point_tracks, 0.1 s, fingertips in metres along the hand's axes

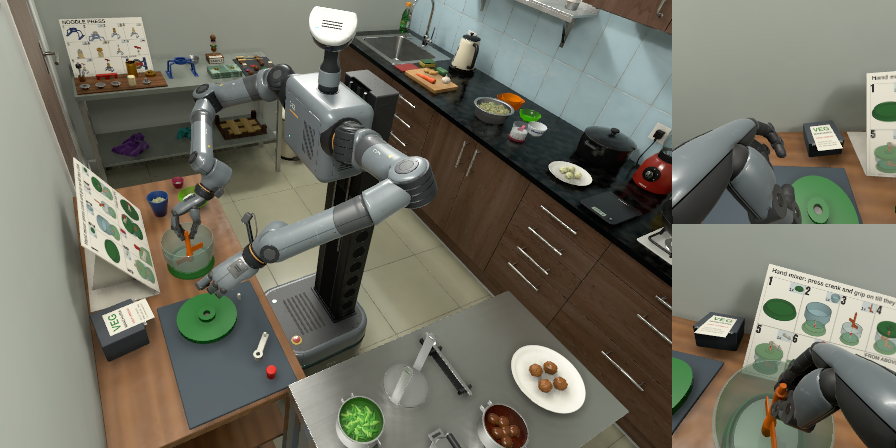R -474 35 1343, -5 95 32, -95 6 -32, 7, tips 17 33 124, 25 60 125, 6 55 124, -13 52 121. L -309 151 1087, -48 42 77, 62 -47 64, 21, tips 17 -20 107, 26 -72 109, 6 -44 75, -13 -40 66. Base. Camera 1892, 12 -74 -66
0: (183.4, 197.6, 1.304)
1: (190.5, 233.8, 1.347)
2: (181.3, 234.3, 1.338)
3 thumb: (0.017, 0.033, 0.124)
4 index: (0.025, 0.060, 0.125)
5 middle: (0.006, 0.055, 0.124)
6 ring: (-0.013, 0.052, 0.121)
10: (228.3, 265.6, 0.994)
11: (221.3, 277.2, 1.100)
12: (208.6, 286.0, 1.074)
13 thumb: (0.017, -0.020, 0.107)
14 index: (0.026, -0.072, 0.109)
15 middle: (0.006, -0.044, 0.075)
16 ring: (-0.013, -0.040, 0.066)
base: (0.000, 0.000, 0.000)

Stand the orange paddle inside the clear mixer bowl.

0: (183.5, 197.5, 1.305)
1: (189.3, 233.8, 1.346)
2: (182.6, 234.2, 1.340)
3 thumb: (0.017, 0.032, 0.124)
4 index: (0.025, 0.059, 0.125)
5 middle: (0.006, 0.055, 0.125)
10: (228.3, 265.6, 0.994)
11: (221.4, 277.1, 1.100)
12: (208.7, 286.0, 1.074)
13 thumb: (0.017, -0.021, 0.108)
14 index: (0.026, -0.072, 0.108)
16 ring: (-0.013, -0.041, 0.066)
